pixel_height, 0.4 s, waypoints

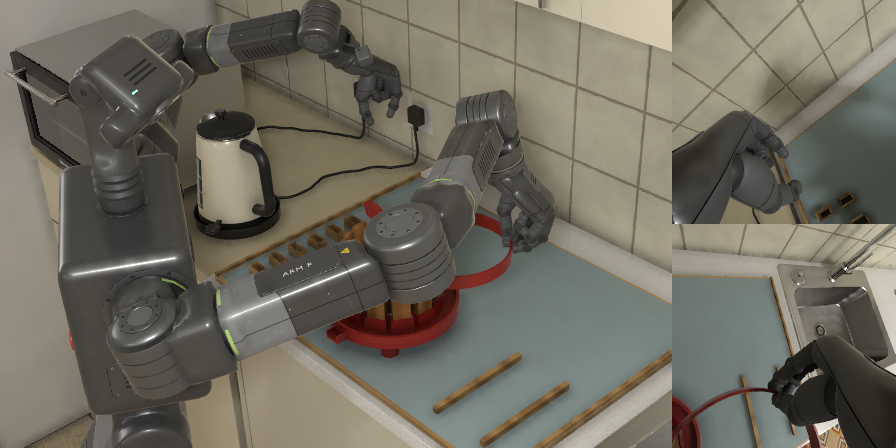R 205 937 1405, -30 95 5, 95 30 -12, 0, tips 14 39 124, 25 49 125, 6 53 124, -10 43 56, -22 42 51. L 18 910 1797, 0 100 0, -82 0 -57, 17, tips 15 -24 124, 15 -69 125, 6 -43 74, -10 -40 66, -22 -40 59. Base. Camera 1186, -4 53 84, 100 7 0

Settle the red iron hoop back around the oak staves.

R470201277500509502500t508540476i493484492m498480486r500500500l501500500 L379114276500500500499t500500500i500500500m500500500r500500500l500500500
